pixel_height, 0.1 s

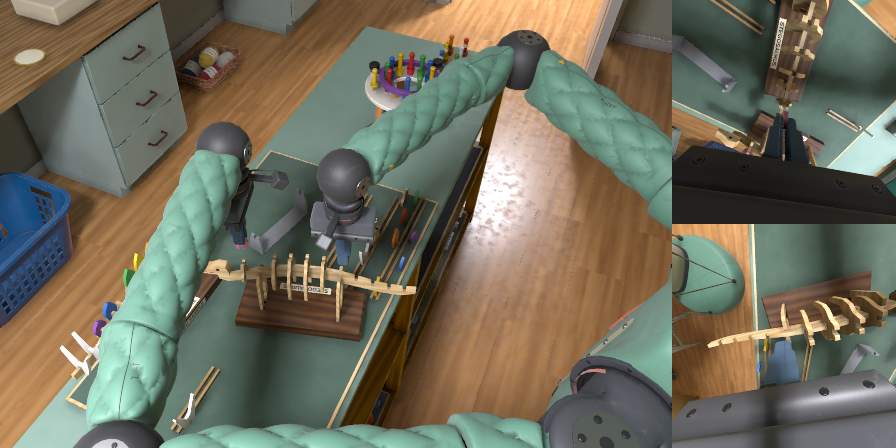R 15 868 717, 1 100 0, -99 1 15, 0. L -178 833 739, 1 100 -1, -12 -1 -99, 5. Camera 1069, 0 73 68, 100 0 0

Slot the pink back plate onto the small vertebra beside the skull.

R338262191500500501500 L238242215500503501495
